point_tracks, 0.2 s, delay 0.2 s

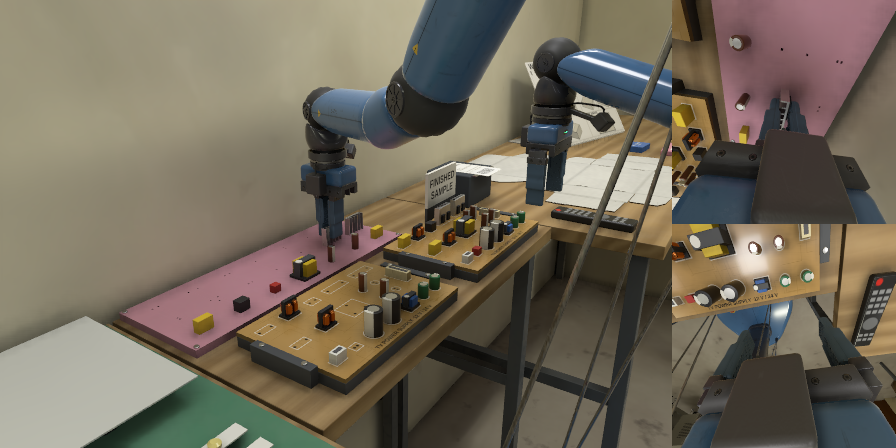R 374 -59 988, 4 94 34, 61 -29 74, 94. L -10 10 1034, 4 94 33, -79 -18 59, 15. Camera 382, -4 -94 -34
0: (550.3, 122.6, 0.948)
1: (532.8, 197.8, 0.946)
2: (554.2, 182.4, 1.030)
10: (327.0, 165.7, 0.994)
11: (322.3, 226.5, 1.044)
12: (337.0, 230.0, 1.024)

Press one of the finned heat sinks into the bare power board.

0: (550.3, 122.8, 0.948)
1: (532.8, 198.0, 0.946)
2: (554.3, 182.6, 1.030)
10: (326.5, 151.8, 0.975)
11: (324.8, 214.5, 1.024)
12: (333.7, 217.4, 1.007)
